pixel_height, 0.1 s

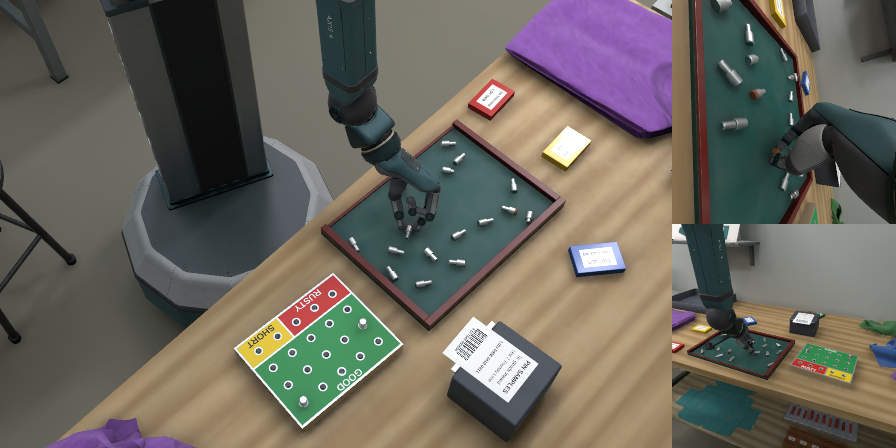R 110 1110 706, -8 89 -45, 98 -1 -20, 1, tips 15 35 124, 16 59 126, 6 44 72. Camera 1133, -1 84 54, 100 1 0

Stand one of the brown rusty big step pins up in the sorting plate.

R408222020469476503499t500501500i500499499m500500500
